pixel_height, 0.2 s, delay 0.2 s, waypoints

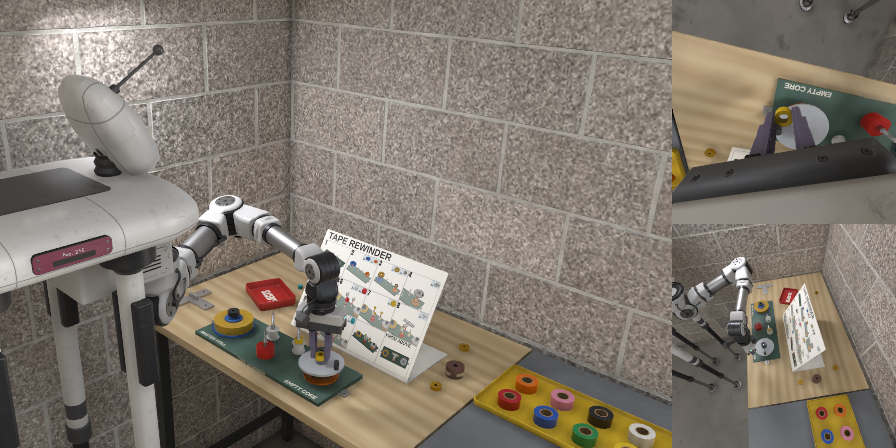R -7 865 1370, 1 100 0, -96 1 28, 22. Base. Camera 996, 1 36 93, 100 -3 0

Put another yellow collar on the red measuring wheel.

R292331142500503500478 B500500500
